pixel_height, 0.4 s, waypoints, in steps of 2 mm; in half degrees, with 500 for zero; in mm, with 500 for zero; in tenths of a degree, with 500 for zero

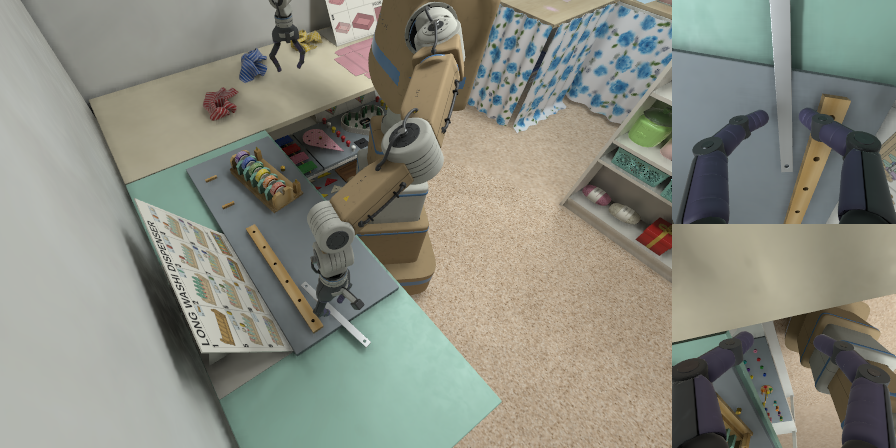R -172 686 1257, 1 100 0, 95 0 32, 57, tips 0 -37 146, 0 37 146. L -4 815 369, 0 100 0, -70 0 -71, 29, tips 0 23 146, 0 -23 146. Base. Camera 1675, 0 80 61, 100 0 0

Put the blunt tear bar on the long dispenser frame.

R288065495500500500501t500500500i500500500 L332309417500500500501t500500500i500500500 B500500500
